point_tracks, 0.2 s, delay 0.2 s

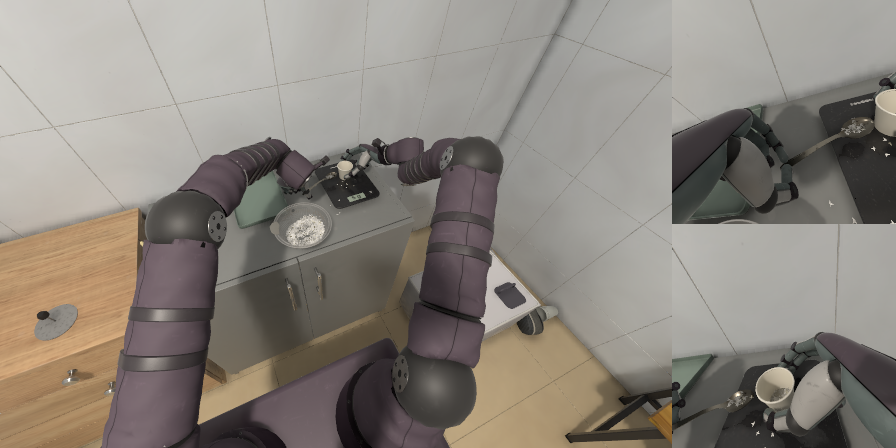R 33 -194 993, -73 51 45, -16 -77 62, 50, tips 15 9 140, 24 74 141, 6 74 140, -9 32 69, -22 32 61. L -104 -103 944, 23 47 85, 62 60 -50, 0, tips 17 -31 121, 17 -49 123, 7 -36 71, -9 -34 62, -22 -34 56. Camera 693, 0 -63 -77
0: (370.9, 147.4, 0.939)
1: (346.0, 175.2, 0.971)
2: (342.5, 162.5, 1.014)
3: (0.015, 0.009, 0.140)
4: (0.024, 0.074, 0.141)
5: (0.006, 0.074, 0.140)
6: (-0.009, 0.032, 0.069)
7: (-0.022, 0.032, 0.061)
10: (291.5, 170.1, 0.841)
11: (305.9, 194.2, 0.939)
12: (302.6, 191.0, 0.949)
13: (0.017, -0.031, 0.121)
14: (0.017, -0.049, 0.123)
15: (0.007, -0.036, 0.071)
16: (-0.009, -0.034, 0.062)
17: (-0.022, -0.034, 0.056)

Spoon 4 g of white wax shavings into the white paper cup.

0: (371.1, 147.5, 0.938)
1: (346.2, 175.3, 0.970)
2: (342.7, 162.5, 1.014)
4: (0.023, 0.074, 0.141)
6: (-0.009, 0.032, 0.070)
7: (-0.022, 0.032, 0.063)
10: (290.9, 167.9, 0.835)
11: (305.5, 192.4, 0.932)
12: (302.1, 189.2, 0.943)
13: (0.017, -0.032, 0.121)
14: (0.018, -0.048, 0.122)
15: (0.007, -0.036, 0.072)
